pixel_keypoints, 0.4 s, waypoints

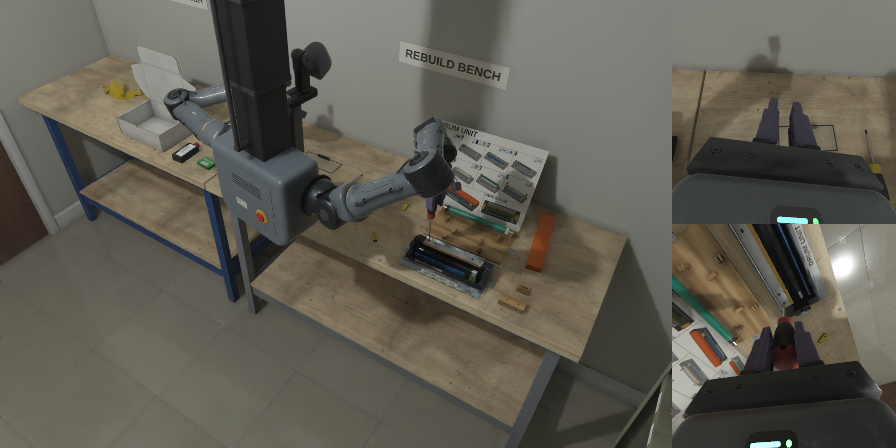R 319 -65 1710, 1 74 67, -80 41 -43, 31. L -143 -454 2173, 54 10 84, 72 46 -52, 18. Base. Camera 1316, -2 -74 -67

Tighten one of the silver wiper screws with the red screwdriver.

R600426502603472493589469511 L446322500468336500461331500 B500500500
